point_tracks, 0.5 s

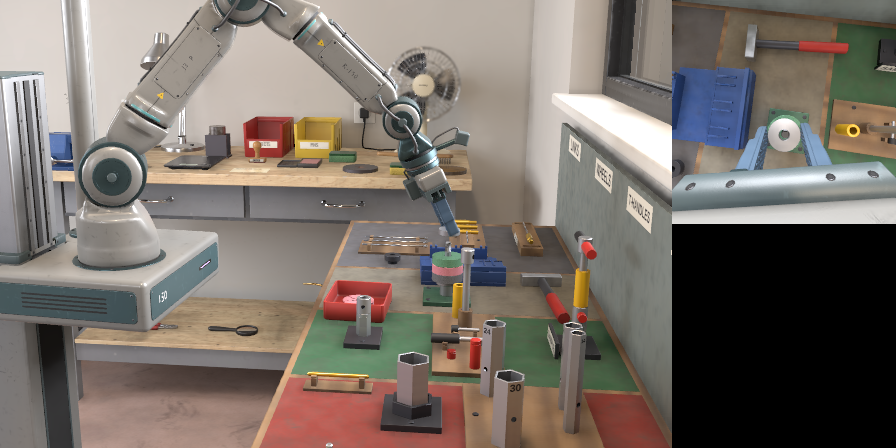R 213 2 1542, 42 87 26, 10 24 -96, 40. Base. Camera 522, 0 -97 -24
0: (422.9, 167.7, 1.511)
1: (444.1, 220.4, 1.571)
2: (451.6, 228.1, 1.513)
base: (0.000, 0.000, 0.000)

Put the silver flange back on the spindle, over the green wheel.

0: (422.3, 178.3, 1.516)
1: (444.0, 231.1, 1.571)
2: (450.3, 237.8, 1.523)
